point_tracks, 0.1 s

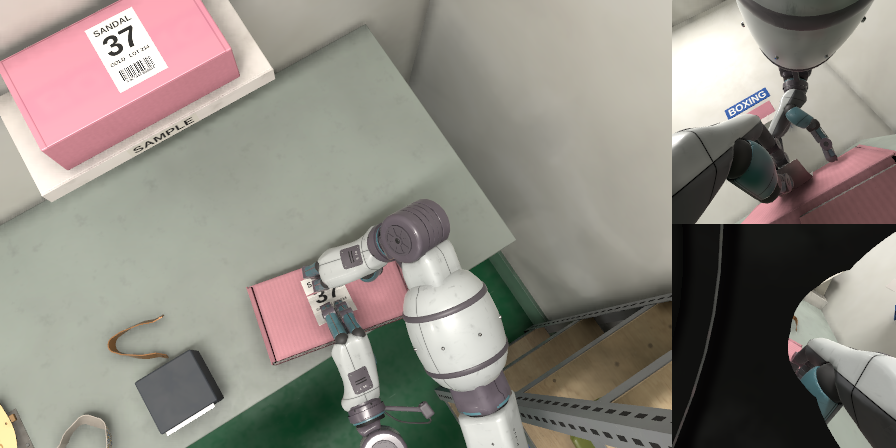R 20 99 1143, 3 21 98, -98 19 -1, 64, tips 21 16 154, 30 100 155, 5 100 155. L 3 164 1109, -32 -58 75, 23 73 65, 0, tips 21 -46 153, 30 -66 155, 6 -66 155. Base. Camera 1245, 0 -24 -97
0: (344.3, 266.4, 1.026)
1: (367.0, 271.4, 1.144)
2: (323.5, 279.6, 1.143)
3: (0.021, 0.016, 0.154)
4: (0.030, 0.100, 0.155)
5: (0.005, 0.100, 0.155)
10: (359.3, 361.2, 1.019)
11: (338.0, 315.7, 1.116)
12: (335.5, 308.8, 1.103)
13: (0.021, -0.046, 0.153)
14: (0.030, -0.066, 0.155)
15: (0.006, -0.066, 0.155)
base: (0.000, 0.000, 0.000)

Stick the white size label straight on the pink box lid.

0: (342.4, 267.7, 1.036)
1: (367.6, 271.8, 1.152)
2: (322.9, 280.4, 1.154)
4: (0.030, 0.107, 0.156)
10: (359.2, 360.2, 1.020)
11: (337.9, 315.0, 1.117)
12: (335.4, 308.1, 1.104)
13: (0.021, -0.050, 0.153)
14: (0.030, -0.065, 0.155)
15: (0.006, -0.065, 0.154)
